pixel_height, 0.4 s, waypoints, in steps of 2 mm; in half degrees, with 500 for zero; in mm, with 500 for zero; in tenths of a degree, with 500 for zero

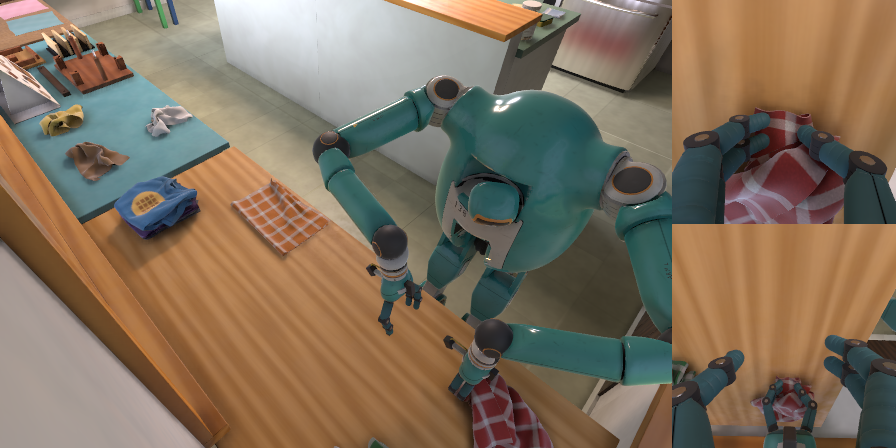R 154 868 482, 19 96 -19, 65 2 76, 80, tips 0 -49 146, 12 48 147, -12 48 146. L 303 958 354, 0 100 1, 70 -1 71, 27, tips 0 22 145, 12 -21 146, -12 -22 146. Base. Camera 1761, 0 74 67, 100 0 0

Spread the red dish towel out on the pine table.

R400315446500499501501t500500500i500500500m500500500 L464382401500500500506t500504501i500497501m500498501 B500500500
